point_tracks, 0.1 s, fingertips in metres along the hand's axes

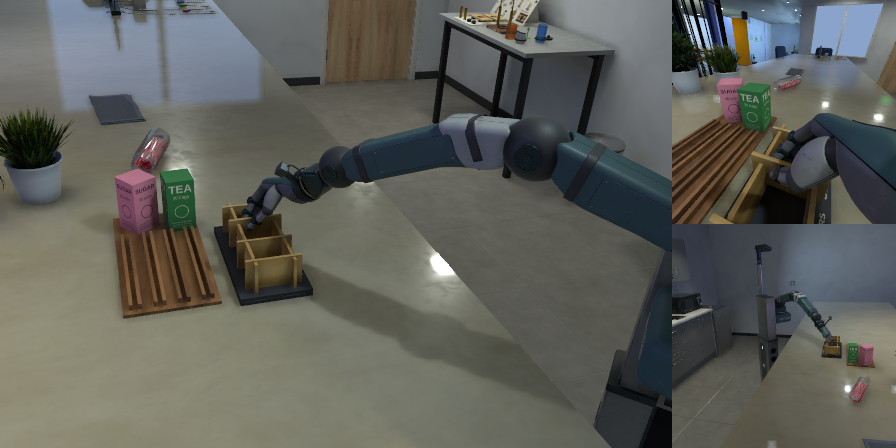R -170 -4 1319, -62 76 18, -33 -46 82, 2, tips 15 38 124, 23 55 125, 6 55 125. Base. Camera 1712, 5 -88 -48
0: (286.0, 174.0, 1.297)
1: (250.5, 223.8, 1.310)
2: (248.0, 218.6, 1.328)
3 thumb: (0.015, 0.038, 0.124)
4 index: (0.023, 0.055, 0.125)
5 middle: (0.006, 0.055, 0.125)
base: (0.000, 0.000, 0.000)

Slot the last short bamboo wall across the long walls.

0: (285.9, 176.5, 1.299)
1: (250.3, 225.8, 1.313)
2: (248.1, 221.1, 1.330)
3 thumb: (0.015, 0.045, 0.122)
4 index: (0.023, 0.052, 0.123)
5 middle: (0.006, 0.052, 0.124)
